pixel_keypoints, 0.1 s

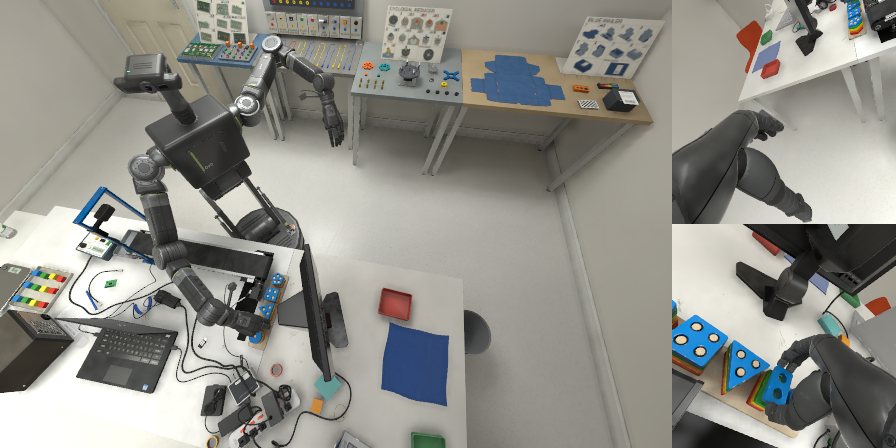R -310 397 1031, 4 46 89, 97 20 -15, 47, tips 15 16 124, 24 78 125, 7 79 125, -10 43 56, -22 42 51. L -26 -412 1197, 4 47 88, -31 -83 46, 96, tips 15 12 123, 21 -106 124, 4 -106 125, -13 -107 122, -28 -104 102. Base. Camera 1163, -3 -47 -88

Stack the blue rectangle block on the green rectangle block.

R414639505417643504429647506t501517498i499491499m500493499r500500500l500500500 L492335500 B500500500
